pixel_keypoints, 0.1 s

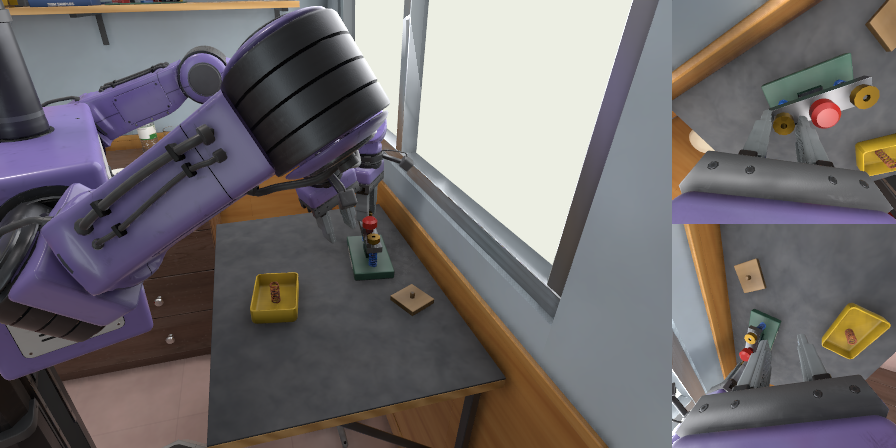R 6 7 751, 21 70 68, -78 54 -32, 38. L 72 -28 965, 2 87 49, -43 45 -78, 35. Base. Camera 558, -2 -87 -50

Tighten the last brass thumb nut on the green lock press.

R488429500 L530411500527486508532477492 B500500500
